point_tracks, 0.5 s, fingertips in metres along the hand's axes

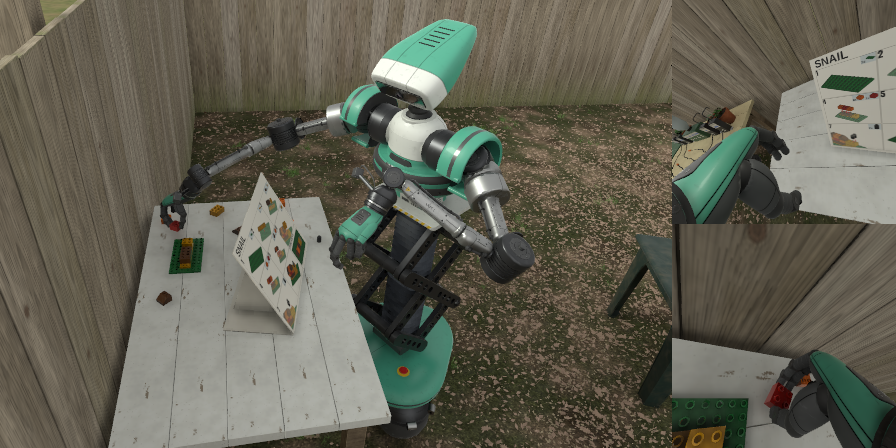R -542 0 1678, -6 83 55, -95 -22 23, 26, tips 15 25 124, 23 66 125, 5 65 125, -10 40 60, -21 40 55. L 32 81 1213, -5 83 55, 77 -32 55, 53, tips 15 -13 124, 24 -81 126, 6 -81 125, -10 -40 66, -21 -39 60. Base. Camera 1001, 5 -83 -55
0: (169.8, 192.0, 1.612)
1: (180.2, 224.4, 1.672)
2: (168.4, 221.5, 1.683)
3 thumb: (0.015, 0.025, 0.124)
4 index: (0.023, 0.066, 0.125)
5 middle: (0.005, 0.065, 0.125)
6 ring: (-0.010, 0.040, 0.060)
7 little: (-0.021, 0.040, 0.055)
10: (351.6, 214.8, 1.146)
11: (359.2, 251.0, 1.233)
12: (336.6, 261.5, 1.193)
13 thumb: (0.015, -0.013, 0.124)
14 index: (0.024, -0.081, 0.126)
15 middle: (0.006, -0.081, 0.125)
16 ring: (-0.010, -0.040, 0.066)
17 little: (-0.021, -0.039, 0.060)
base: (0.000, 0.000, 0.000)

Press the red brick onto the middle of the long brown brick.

0: (176.3, 200.7, 1.502)
1: (185.6, 233.5, 1.569)
2: (175.7, 233.3, 1.566)
3 thumb: (0.018, 0.055, 0.113)
4 index: (0.021, 0.051, 0.120)
5 middle: (0.005, 0.049, 0.119)
6 ring: (-0.010, 0.042, 0.057)
7 little: (-0.021, 0.041, 0.051)
10: (351.8, 214.9, 1.146)
11: (359.3, 251.1, 1.232)
12: (336.7, 261.6, 1.193)
